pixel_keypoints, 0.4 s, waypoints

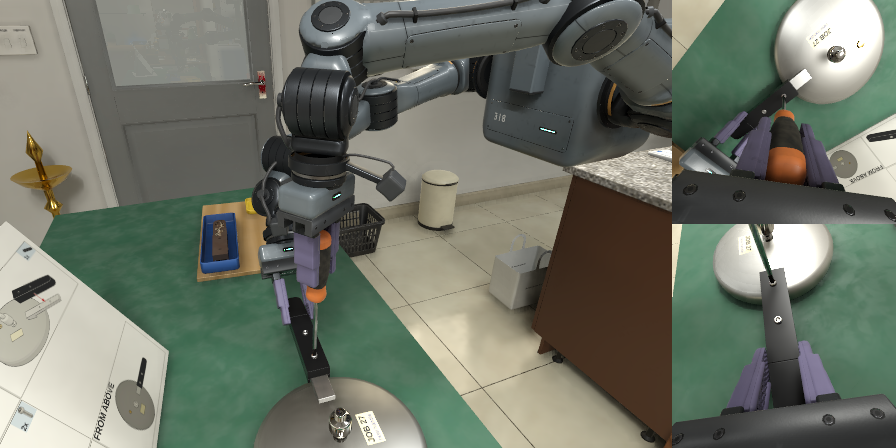R -62 151 683, 22 94 -27, -95 14 -27, 33. L -25 57 532, -4 90 44, -53 36 -77, 30. Base. Camera 499, 0 -89 -45

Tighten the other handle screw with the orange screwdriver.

R449532500468632493455636505 L481437502471568535486566468 B500500500
